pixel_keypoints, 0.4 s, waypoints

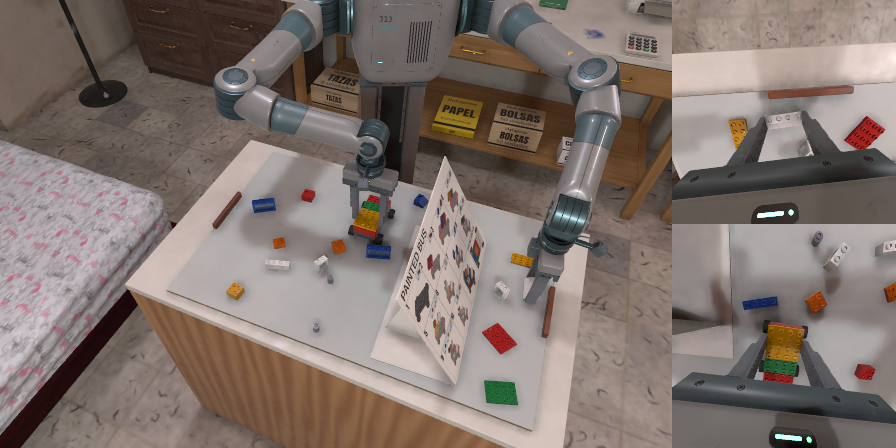R 87 -19 1266, 2 67 74, -92 -28 28, 63. L 479 154 1165, 2 66 75, -32 71 -62, 62. Base. Camera 1876, -2 -66 -75

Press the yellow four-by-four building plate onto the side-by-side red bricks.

R533450516544503517519492514 L712542487694606491696571486 B500500500
